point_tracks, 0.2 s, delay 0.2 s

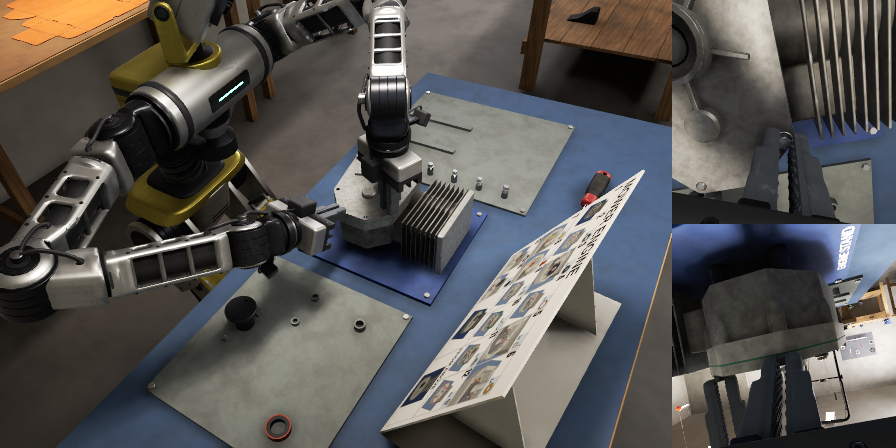R 0 -21 961, 63 -24 74, -76 -41 51, 5. L 92 -34 947, 8 72 69, 55 54 -64, 9. Base. Camera 1577, -7 -73 -68
0: (287.2, 228.3, 0.872)
1: (340.3, 214.0, 0.954)
2: (329.5, 208.4, 0.967)
10: (387.7, 146.3, 0.864)
11: (393.6, 207.7, 0.937)
12: (383.4, 199.1, 0.956)
base: (0.000, 0.000, 0.000)

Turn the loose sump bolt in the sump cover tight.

0: (288.2, 227.6, 0.875)
1: (341.4, 213.6, 0.956)
2: (329.5, 207.5, 0.970)
10: (388.6, 146.4, 0.864)
11: (388.7, 207.3, 0.939)
12: (389.4, 199.6, 0.953)
